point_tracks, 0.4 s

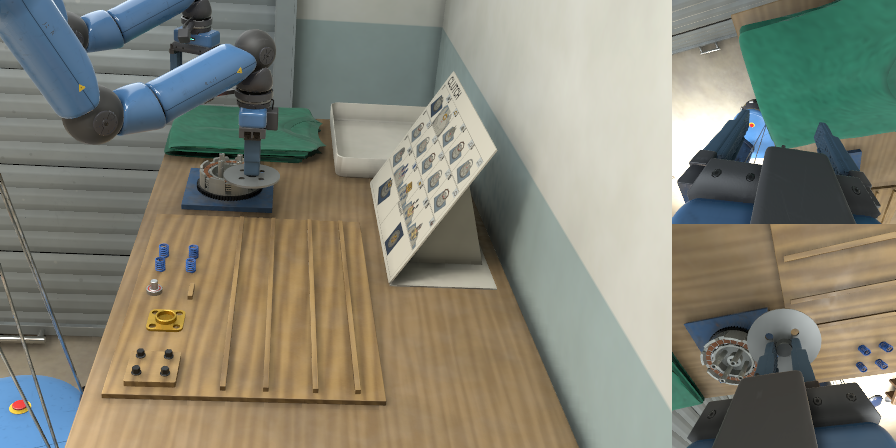R -160 -112 1641, -7 89 45, 5 46 -89, 23. L -321 -327 1990, -7 89 46, 93 22 -28, 94. Base. Camera 777, 7 -89 -46
0: (252.7, 104.5, 1.587)
1: (251.6, 159.9, 1.660)
2: (250.7, 168.9, 1.622)
10: (195.9, 30.0, 1.935)
11: (218.1, 85.7, 1.974)
12: (174.2, 77.0, 2.006)
base: (0.000, 0.000, 0.000)

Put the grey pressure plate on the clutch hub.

0: (235.6, 83.2, 1.659)
1: (234.8, 139.2, 1.723)
2: (234.3, 143.0, 1.705)
10: (195.8, 29.9, 1.935)
11: (218.0, 85.6, 1.974)
12: (174.2, 77.0, 2.006)
